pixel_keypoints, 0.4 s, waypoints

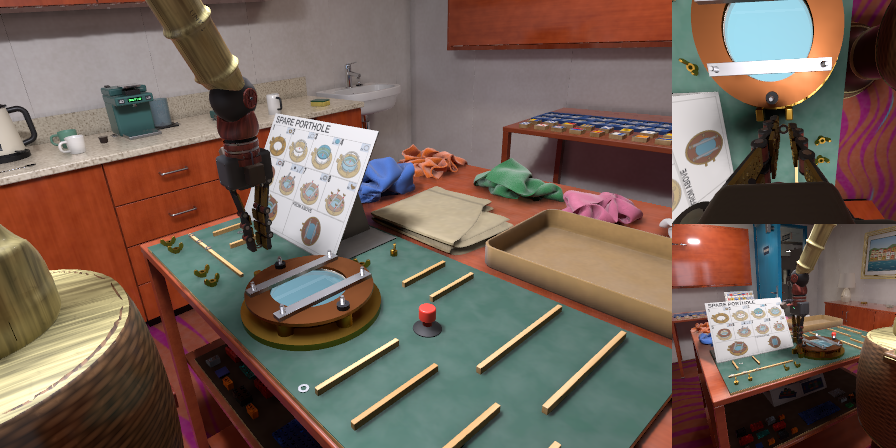R -158 31 913, 8 91 41, -78 31 -54, 14. Base. Camera 487, -8 -91 -40

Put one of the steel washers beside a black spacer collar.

R431443476446526475434533478 B500500500
